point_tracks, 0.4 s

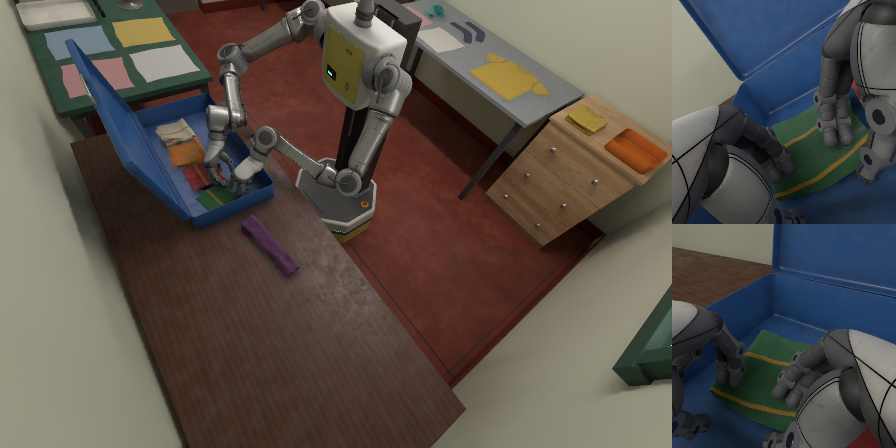R -422 -178 1187, 37 71 60, -62 67 -41, 33, tips 15 26 134, 26 75 135, 7 76 135, -11 44 71. L -364 -133 1169, -23 61 76, 58 -54 61, 34, tips 14 -26 134, 26 -76 135, 7 -76 135, -11 -43 71. Base. Camera 1776, 14 -53 -84
0: (209.0, 151.8, 1.115)
1: (233.0, 173.8, 1.198)
2: (222.6, 182.0, 1.176)
3: (0.015, 0.026, 0.134)
4: (0.026, 0.075, 0.135)
5: (0.007, 0.076, 0.135)
6: (-0.011, 0.044, 0.071)
10: (240.8, 165.1, 1.078)
11: (246.5, 185.3, 1.186)
12: (235.8, 191.9, 1.153)
13: (0.014, -0.026, 0.134)
14: (0.026, -0.076, 0.135)
15: (0.007, -0.076, 0.135)
16: (-0.011, -0.043, 0.071)
base: (0.000, 0.000, 0.000)

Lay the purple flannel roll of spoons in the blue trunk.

0: (209.8, 145.1, 1.098)
1: (234.3, 167.7, 1.181)
2: (223.4, 176.2, 1.158)
3: (0.014, 0.024, 0.134)
4: (0.026, 0.076, 0.135)
5: (0.007, 0.077, 0.135)
6: (-0.011, 0.044, 0.070)
10: (242.2, 158.3, 1.062)
11: (248.1, 179.3, 1.170)
12: (236.9, 186.0, 1.136)
13: (0.014, -0.024, 0.134)
15: (0.007, -0.077, 0.135)
